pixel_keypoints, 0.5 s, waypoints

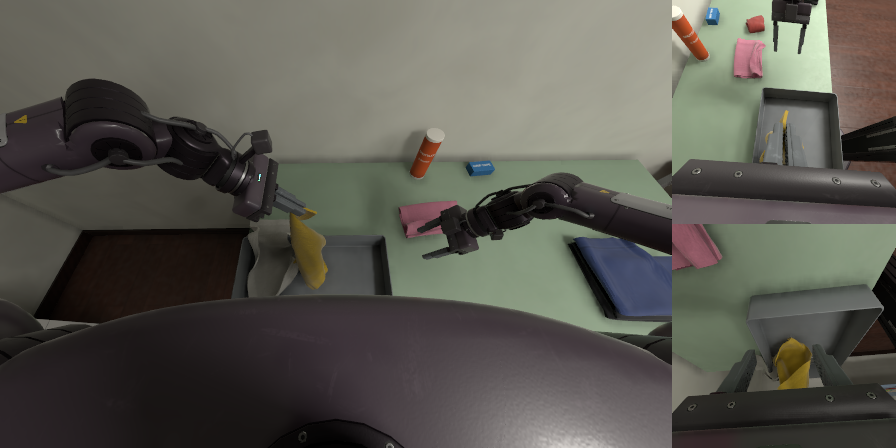R 248 52 623, -57 39 72, 1 88 -47, 70. L -77 -33 458, 65 35 68, 1 88 -47, 3. Base. Head 0 62. Camera 805, 0 -47 -88

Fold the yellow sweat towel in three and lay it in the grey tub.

R630502500 L408433500461480503462470496 B500500500
